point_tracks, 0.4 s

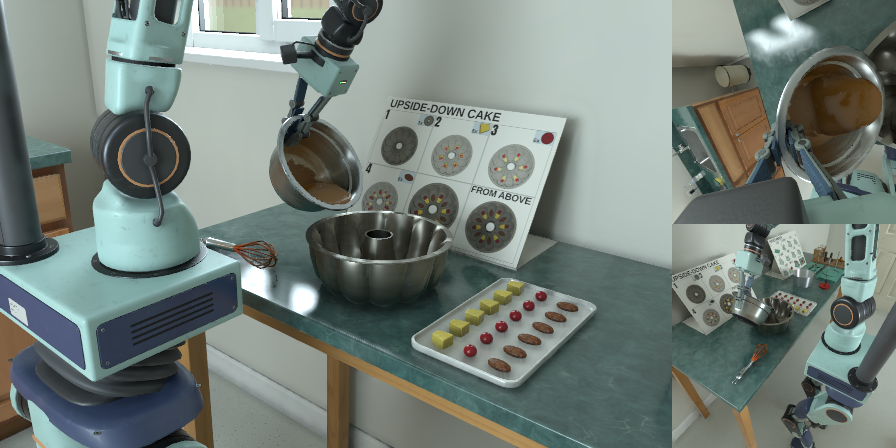R -81 -165 1151, -41 69 60, 66 67 -33, 10. Base. Camera 473, 0 -94 -34
0: (316.4, 80.1, 1.080)
1: (285.9, 128.8, 1.156)
2: (296.3, 138.9, 1.146)
base: (0.000, 0.000, 0.000)

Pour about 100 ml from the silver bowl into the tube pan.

0: (323.2, 78.8, 1.068)
1: (291.1, 126.4, 1.146)
2: (297.8, 133.8, 1.140)
